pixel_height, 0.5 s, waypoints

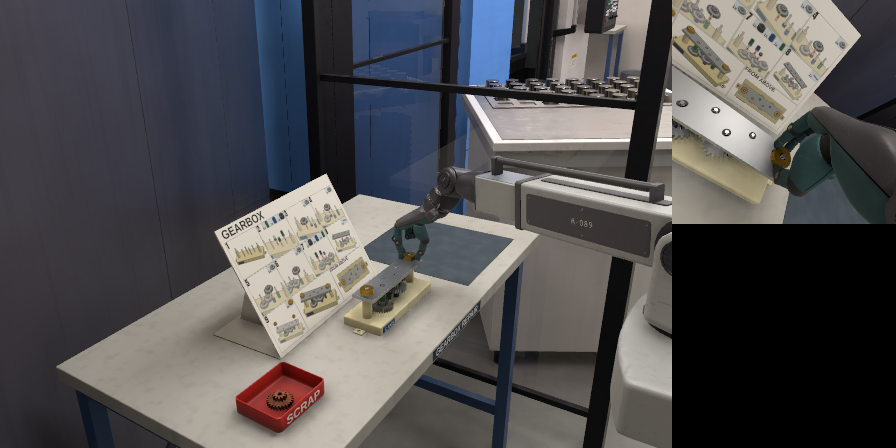R 159 679 1390, 0 100 -1, -80 1 59, 23, tips 10 29 121, 26 65 123, 7 69 123, -8 29 68, -17 30 59. Base. Camera 778, -1 39 92, 100 3 0

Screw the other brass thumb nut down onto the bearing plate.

R409253100501621500486t513518494i496488497m499490496r500500495l500501499 B500500500
